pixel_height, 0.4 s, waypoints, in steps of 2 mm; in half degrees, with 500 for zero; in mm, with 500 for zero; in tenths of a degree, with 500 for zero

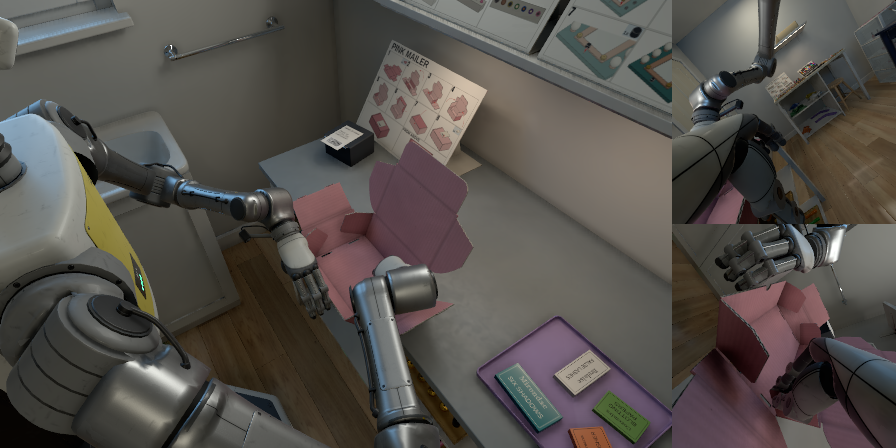R 91 791 559, 35 91 21, -52 0 86, 0, tips 17 40 134, 25 53 135, 6 53 134, -11 53 131. L -120 803 558, 19 92 -34, -44 39 81, 91, tips 10 2 134, 25 -105 136, 7 -105 135, -11 -105 131. Base. Camera 1637, -5 71 70, 100 7 0

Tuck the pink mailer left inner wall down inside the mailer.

R395300410516500472500t504537481i494479490m500491495r500495498 L312303408481491489499t500500500i500500500m500500500r500500500 B500500500
